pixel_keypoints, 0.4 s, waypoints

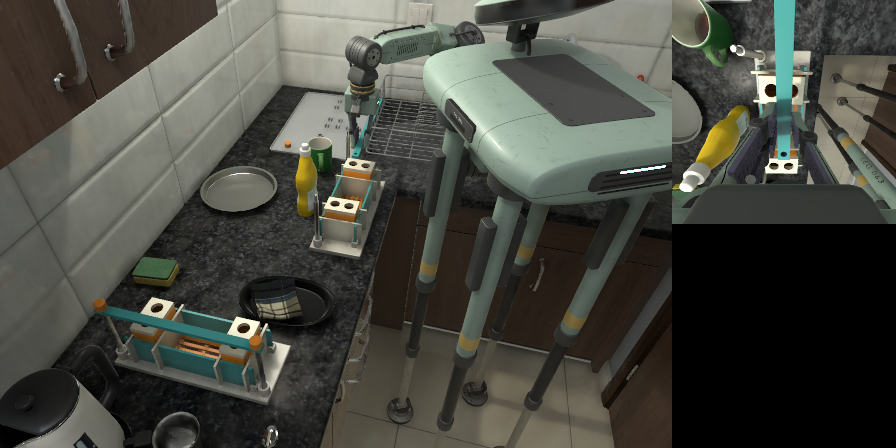R 68 -233 1341, 0 75 66, 97 17 -20, 17. Base. Camera 907, 0 -76 -65

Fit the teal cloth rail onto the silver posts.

R492344409487405414498407415 B500500500
